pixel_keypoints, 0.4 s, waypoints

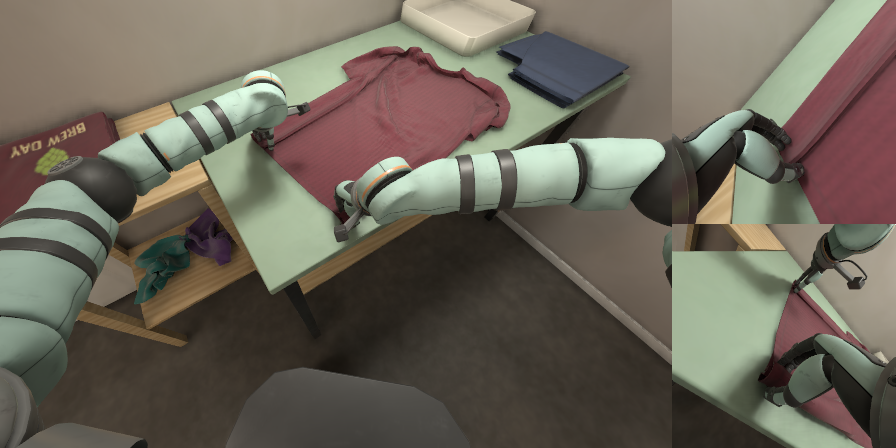R 25 -18 552, 4 53 85, -44 -75 49, 30, tips 12 18 105, 18 61 105, 3 61 105. L -173 -206 669, 0 49 87, 59 70 -40, 30, tips 13 -18 105, 18 -60 105, 4 -61 105. Base. Camera 476, -3 -53 -85

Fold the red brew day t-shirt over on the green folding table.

R511426500515495506508475494t500507500i500492500m500492500 L417311500434381504426369496t500493500i500508500m500508500 B500500500
